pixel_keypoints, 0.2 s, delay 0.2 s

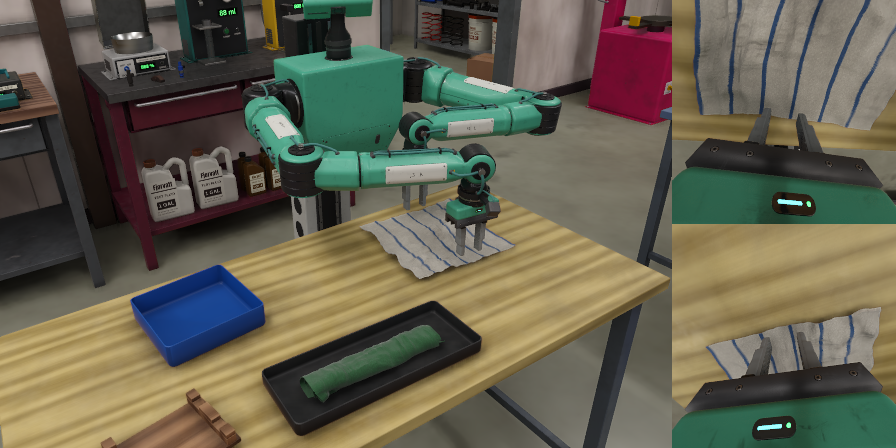R 309 53 1330, 4 88 48, -91 23 -34, 38. L 211 -57 1540, 5 88 47, -91 24 -35, 38. Base. Camera 736, -4 -88 -48

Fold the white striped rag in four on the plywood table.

R634480511641543510621552511 L579422507568487507586479506 B500500500
